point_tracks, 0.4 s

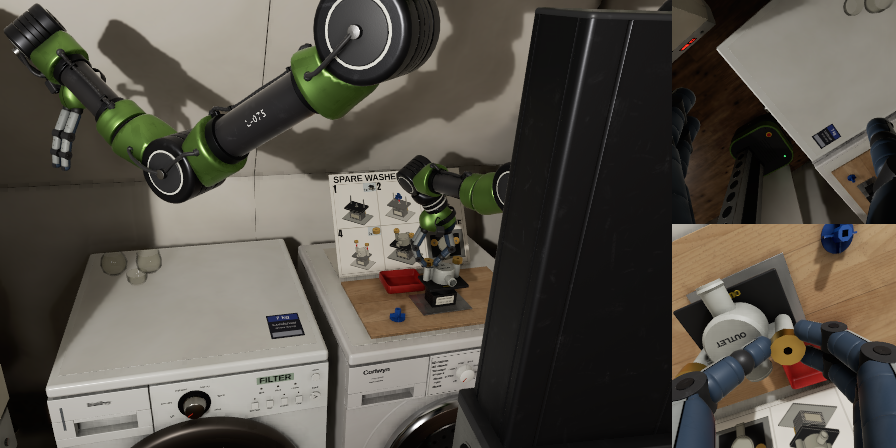R 241 93 1403, -10 91 40, -99 -9 -4, 17, tips 0 -17 144, 12 16 145, -12 19 146. L -473 -146 1065, -6 87 48, 45 -41 79, 126, tips 0 75 145, 12 -74 147, -12 -74 147. Base. Camera 772, 3 -92 -40
0: (437.1, 216.5, 1.356)
1: (436.0, 260.0, 1.404)
2: (421.6, 258.6, 1.402)
3: (0.000, -0.017, 0.144)
4: (0.012, 0.016, 0.145)
5: (-0.012, 0.019, 0.146)
10: (82.4, 87.0, 1.007)
11: (120.8, 137.5, 1.123)
12: (60.4, 160.0, 1.007)
13: (0.000, 0.075, 0.145)
14: (0.012, -0.074, 0.147)
15: (-0.012, -0.074, 0.147)
base: (0.000, 0.000, 0.000)

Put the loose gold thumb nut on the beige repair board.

0: (435.4, 214.6, 1.363)
1: (430.9, 256.9, 1.415)
2: (427.7, 259.8, 1.396)
3: (0.000, -0.007, 0.140)
4: (0.012, 0.011, 0.143)
5: (-0.012, 0.008, 0.142)
10: (82.6, 86.9, 1.007)
11: (121.0, 137.5, 1.123)
12: (60.6, 159.9, 1.007)
